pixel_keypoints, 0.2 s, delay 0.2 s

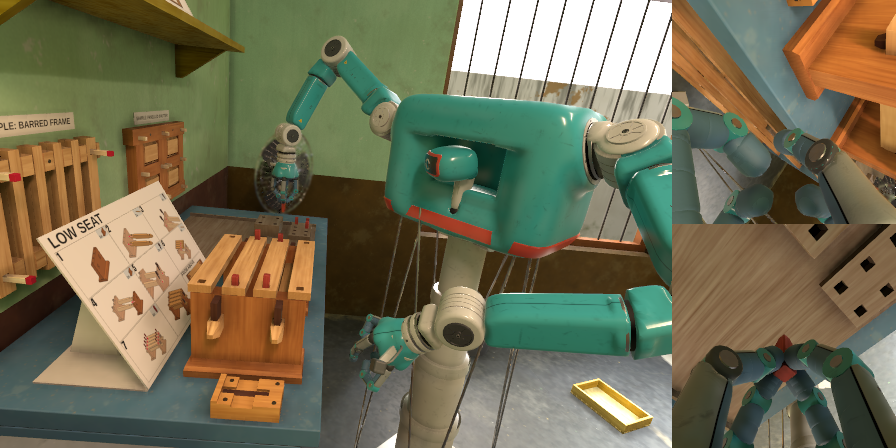R -175 -83 1298, -10 95 31, 99 9 5, 6, tips 0 -9 122, 10 0 123, 0 10 122, -10 0 123. L 35 234 680, -68 46 57, -73 -47 -49, 6, tips 0 0 123, 19 0 91, 0 -19 91, -19 0 91. Base. Camera 505, 10 -95 -31

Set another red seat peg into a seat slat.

R440399418434456420440456420t500513492i478500486m500482488r521500487 L572667500515694502523699498t500500500i499500501m500499500r501500501 B500500500
